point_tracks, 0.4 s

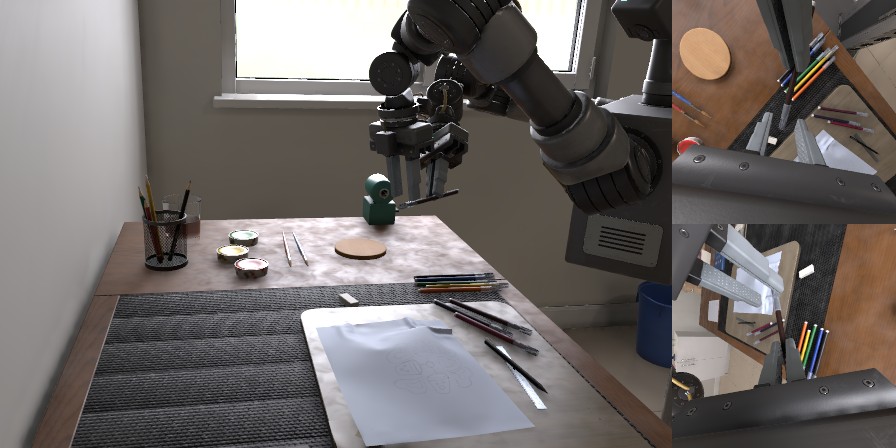R 183 -60 1188, -17 87 -47, -53 32 78, 7. L 122 -58 1130, 12 93 34, 63 19 -75, 32. Camera 469, 4 -95 -31
0: (440.0, 138.1, 1.244)
1: (439.0, 187.7, 1.177)
2: (429.4, 193.0, 1.199)
10: (398.4, 123.0, 1.089)
11: (415.2, 192.5, 1.110)
12: (393.9, 187.9, 1.150)

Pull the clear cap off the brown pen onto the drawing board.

0: (440.0, 138.0, 1.244)
1: (437.8, 188.4, 1.180)
2: (430.7, 192.3, 1.196)
10: (398.8, 132.9, 1.095)
11: (416.1, 201.7, 1.117)
12: (394.8, 196.8, 1.156)
